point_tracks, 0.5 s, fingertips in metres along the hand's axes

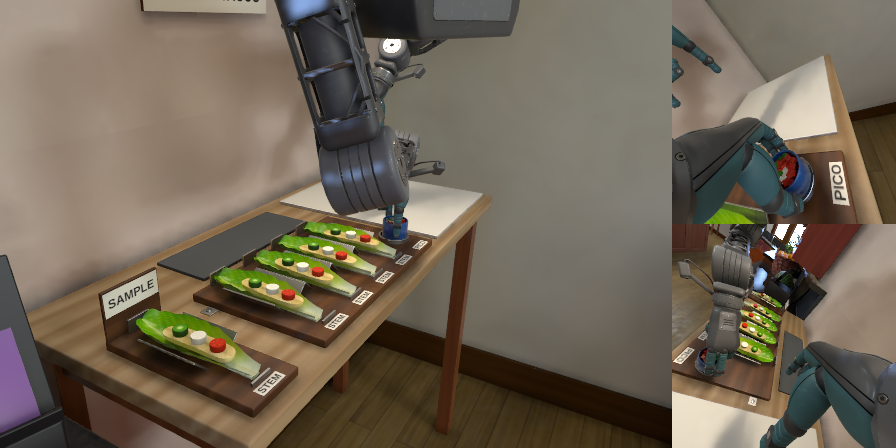R 73 -203 1268, -3 93 37, -71 24 -66, 62, tips 15 -6 124, 15 99 125, 7 44 74, -10 40 66. L 130 1 1171, -2 93 37, 0 37 -93, 61, tips 16 -8 125, 24 -85 126, 6 -85 125, -10 -41 60. Base. Camera 479, 2 -93 -37
0: (367.7, 87.8, 1.224)
1: (376.4, 136.5, 1.295)
2: (353.5, 141.2, 1.241)
3 thumb: (0.015, -0.006, 0.124)
4 index: (0.015, 0.099, 0.125)
5 middle: (0.007, 0.044, 0.074)
6 ring: (-0.010, 0.040, 0.066)
10: (396.9, 171.1, 1.127)
11: (395.5, 230.2, 1.134)
12: (391.8, 216.7, 1.209)
13 thumb: (0.016, -0.008, 0.125)
14 index: (0.024, -0.085, 0.126)
15 middle: (0.006, -0.085, 0.125)
16 ring: (-0.010, -0.041, 0.060)
base: (0.000, 0.000, 0.000)

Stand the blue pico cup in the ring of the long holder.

0: (367.5, 87.7, 1.223)
1: (376.2, 136.5, 1.295)
2: (353.4, 141.1, 1.241)
5 middle: (0.006, 0.044, 0.074)
10: (397.1, 168.8, 1.125)
11: (395.8, 228.5, 1.129)
12: (391.8, 214.3, 1.210)
13 thumb: (0.015, -0.006, 0.125)
14 index: (0.024, -0.088, 0.126)
15 middle: (0.006, -0.087, 0.125)
16 ring: (-0.010, -0.040, 0.066)
